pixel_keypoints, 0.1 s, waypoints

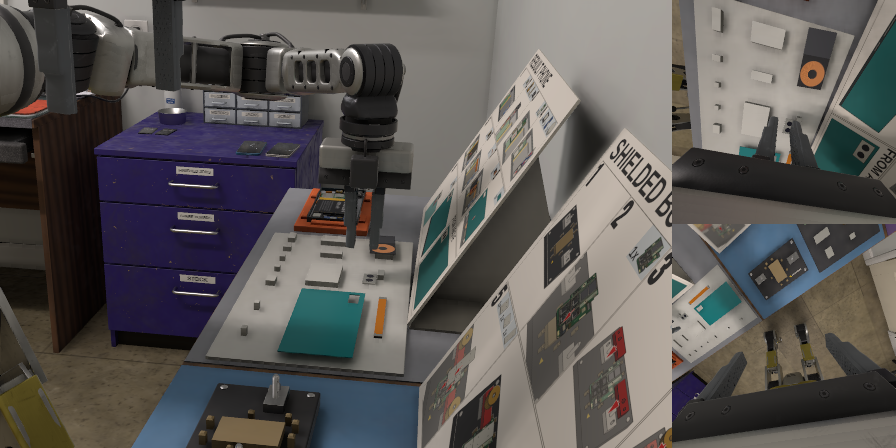R -170 -109 617, -3 94 33, -45 28 -85, 110. L 34 17 990, -4 94 33, 99 7 -10, 18. Base. Camera 394, 3 -94 -33

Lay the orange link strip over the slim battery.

R276097501336277501223310501 L544418404556570408524567409 B500500500
